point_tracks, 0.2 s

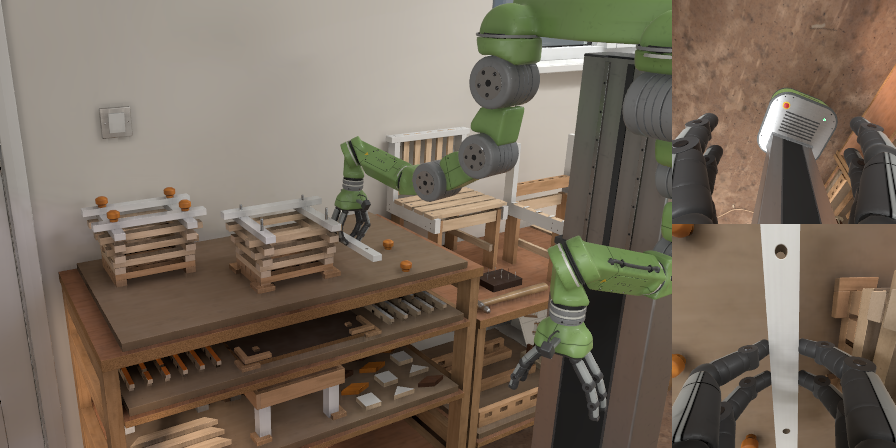R 37 41 1957, -7 95 30, -86 9 -50, 22, tips 18 -19 146, 18 19 146, -18 19 146, -18 -19 146. L 396 304 1213, -1 95 33, -77 -21 60, 126, tips 18 74 147, 18 -74 147, -18 -74 147, -18 74 147. Base. Camera 770, 1 -95 -33
0: (350.8, 197.4, 1.921)
1: (353.8, 236.5, 1.967)
2: (341.5, 238.0, 1.946)
3: (0.018, -0.019, 0.146)
4: (0.018, 0.019, 0.146)
5: (-0.018, 0.019, 0.146)
6: (-0.018, -0.019, 0.146)
10: (563.5, 332.5, 1.174)
11: (517.8, 377.9, 1.257)
12: (596.5, 407.4, 1.169)
13: (0.018, 0.074, 0.147)
14: (0.018, -0.074, 0.147)
15: (-0.018, -0.074, 0.147)
16: (-0.018, 0.074, 0.147)
base: (0.000, 0.000, 0.000)

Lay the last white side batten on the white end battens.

0: (352.5, 179.4, 1.895)
1: (353.7, 219.7, 1.938)
2: (345.9, 220.7, 1.923)
3: (0.018, -0.001, 0.137)
4: (0.018, -0.009, 0.132)
5: (-0.018, -0.008, 0.133)
6: (-0.018, 0.010, 0.133)
10: (563.7, 332.6, 1.174)
11: (518.0, 377.9, 1.257)
12: (596.7, 407.6, 1.169)
